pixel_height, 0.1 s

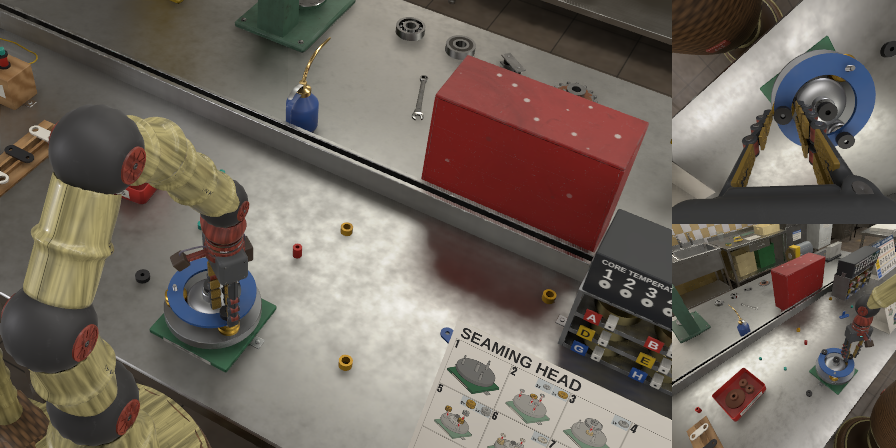R -128 1347 1031, -1 100 0, -45 0 89, 38. Base. Camera 1467, 4 73 68, 100 -5 0

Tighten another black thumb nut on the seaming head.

R226307121501440500500 B500500500
